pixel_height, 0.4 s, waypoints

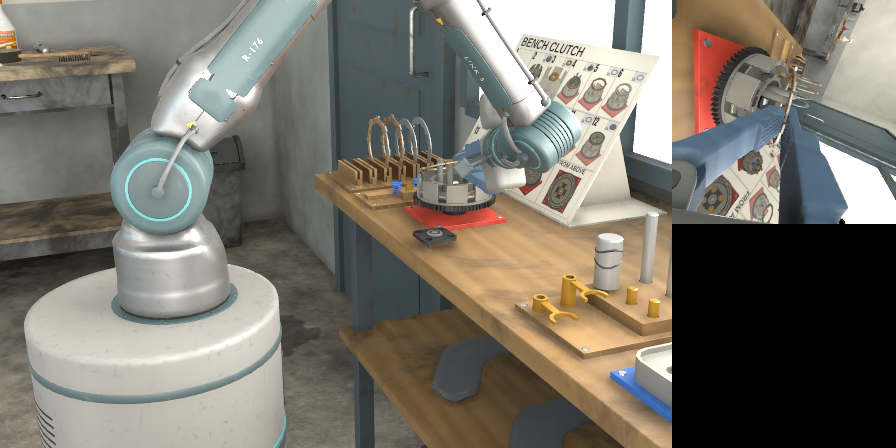R 201 339 1339, -29 35 89, -11 -94 33, 2. Base. Camera 437, -1 31 95, 100 3 0

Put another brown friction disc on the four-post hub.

R464165090500500500498
